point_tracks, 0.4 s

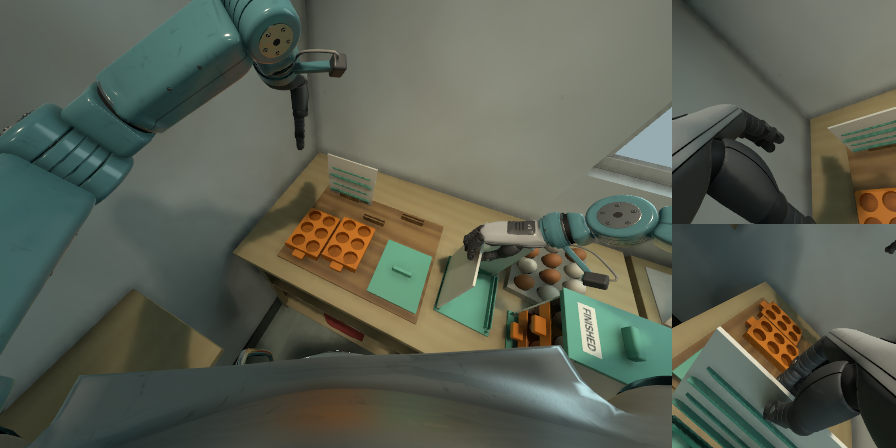R 323 73 518, -6 55 83, -90 -40 20, 0, tips 15 38 125, 21 54 125, 5 53 125. L -72 -202 462, 0 58 82, 5 82 -57, 96, tips 15 12 123, 21 -106 124, 4 -106 125. Base. Head -3 55. Camera 675, 0 -58 -82
0: (512.5, 226.9, 0.417)
1: (479.5, 256.4, 0.516)
2: (470.5, 252.7, 0.520)
3: (0.015, 0.038, 0.125)
4: (0.021, 0.054, 0.125)
5: (0.005, 0.053, 0.125)
10: (290.7, 56.2, 0.364)
11: (299.1, 142.2, 0.429)
12: (301.1, 110.2, 0.496)
13: (0.015, 0.012, 0.123)
14: (0.021, -0.106, 0.124)
15: (0.004, -0.106, 0.125)
base: (0.000, 0.000, 0.000)
head: (-0.054, 0.958)

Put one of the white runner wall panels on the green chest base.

0: (512.8, 224.4, 0.432)
1: (480.6, 253.6, 0.530)
2: (472.0, 250.1, 0.534)
3: (0.016, 0.049, 0.120)
4: (0.020, 0.047, 0.122)
5: (0.005, 0.048, 0.123)
10: (290.7, 56.5, 0.365)
11: (299.1, 142.3, 0.430)
12: (301.0, 110.4, 0.496)
